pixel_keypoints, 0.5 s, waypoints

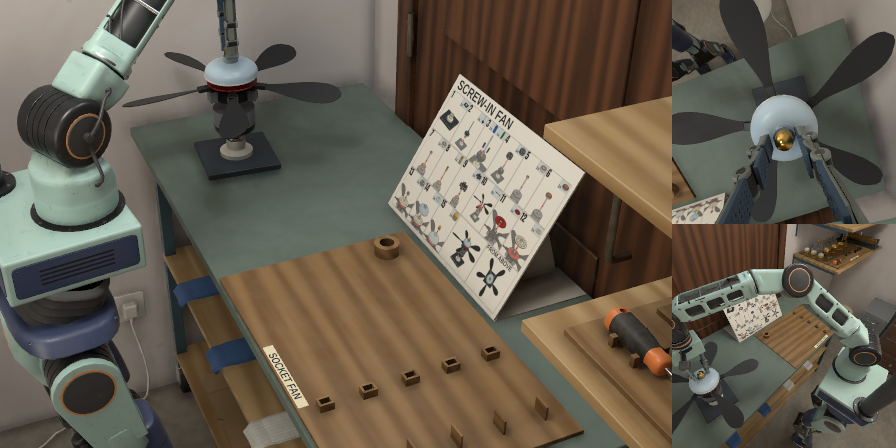R -221 -372 2135, 1 84 54, -31 -51 80, 35. Base. Camera 1122, -1 -84 -54

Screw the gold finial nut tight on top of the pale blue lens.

R389150500394234507392229493 B500500500
